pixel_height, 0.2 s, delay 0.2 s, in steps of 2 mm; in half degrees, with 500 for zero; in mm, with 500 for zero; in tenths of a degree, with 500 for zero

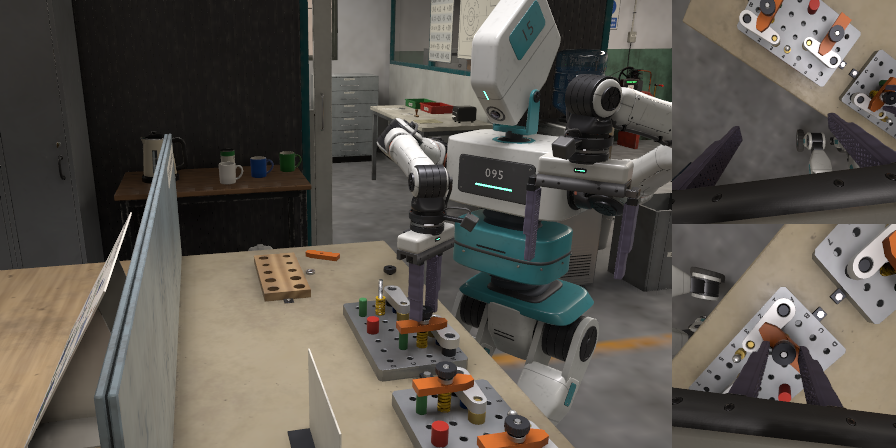R 171 521 1089, 0 100 0, -66 0 -75, 43. L 378 350 910, 0 100 0, -81 0 58, 128. Base. Camera 1476, 0 30 95, 100 0 0

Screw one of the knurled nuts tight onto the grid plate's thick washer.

R423309477500395500500 L572260563 B500500500
